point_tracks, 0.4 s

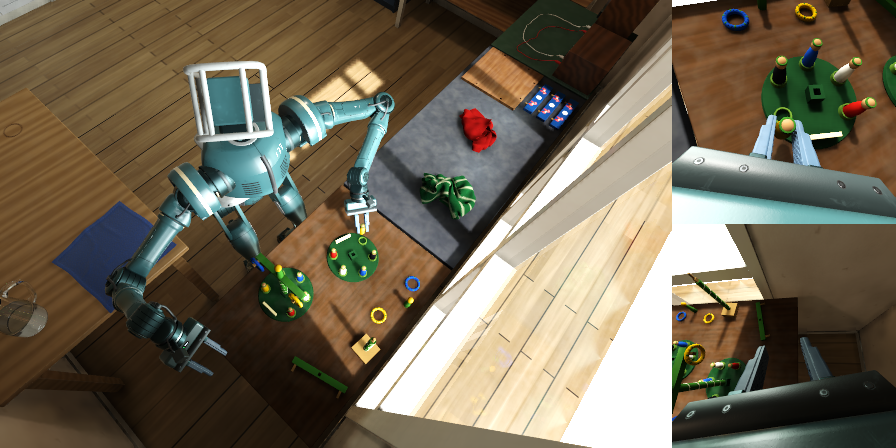R -305 345 925, 54 63 55, -50 77 -39, 46. L 99 18 1392, 10 90 43, -98 17 -12, 23. Base. Camera 1322, 4 -43 -90
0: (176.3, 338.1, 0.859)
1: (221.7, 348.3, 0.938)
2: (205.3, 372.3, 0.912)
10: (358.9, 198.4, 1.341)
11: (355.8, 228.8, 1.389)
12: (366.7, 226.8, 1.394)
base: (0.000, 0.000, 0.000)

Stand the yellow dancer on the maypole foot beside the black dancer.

0: (176.3, 338.1, 0.859)
1: (221.7, 348.4, 0.938)
2: (205.2, 372.3, 0.912)
10: (359.9, 204.2, 1.338)
11: (359.7, 234.0, 1.388)
12: (364.8, 233.0, 1.390)
